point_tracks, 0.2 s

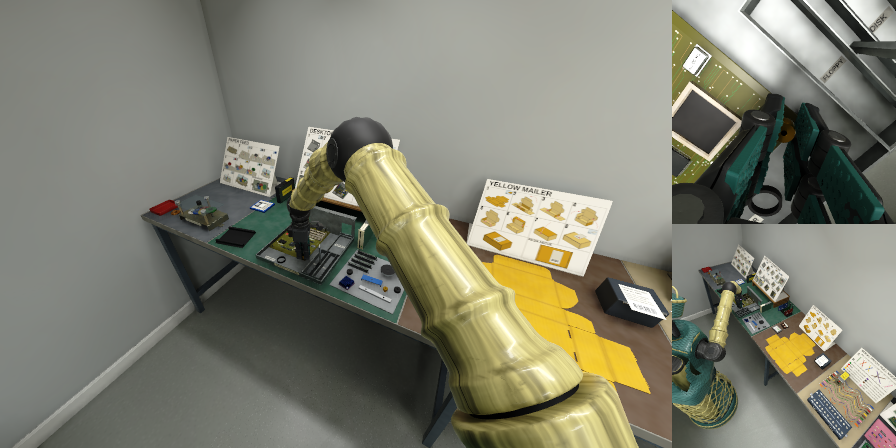R -133 120 1017, -1 82 58, -5 57 -82, 13. Base. Head -10 35. Camera 728, 0 -82 -58
0: (300.4, 228.8, 0.948)
1: (303.0, 249.8, 1.030)
2: (301.8, 255.1, 1.003)
base: (0.000, 0.000, 0.000)
head: (-0.174, 0.612)

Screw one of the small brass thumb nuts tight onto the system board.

0: (300.3, 228.8, 0.947)
1: (303.2, 248.6, 1.035)
2: (301.4, 256.4, 0.996)
head: (-0.172, 0.611)
